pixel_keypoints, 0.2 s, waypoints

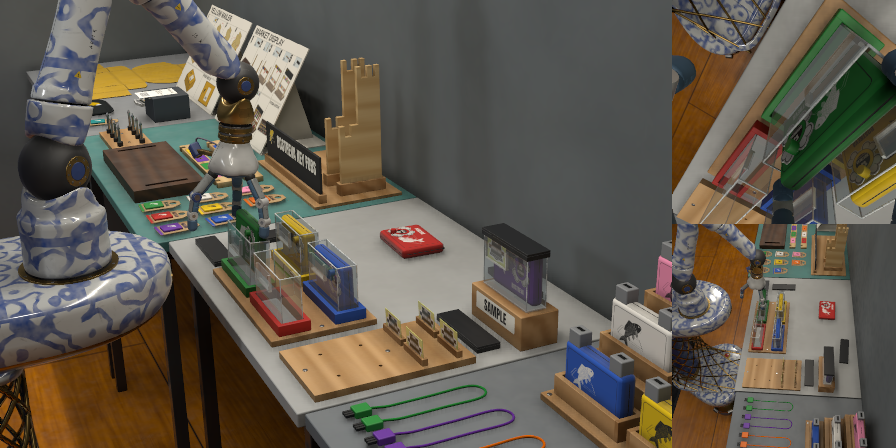R -190 -5 1867, -8 96 28, 89 -6 45, 133, tips 0 -71 147, 67 37 147, -66 37 147. Base. Camera 780, -4 -93 -35

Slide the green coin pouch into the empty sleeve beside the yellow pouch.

R398398500356498501432491499t500497500i498500500m502500500 B500500500
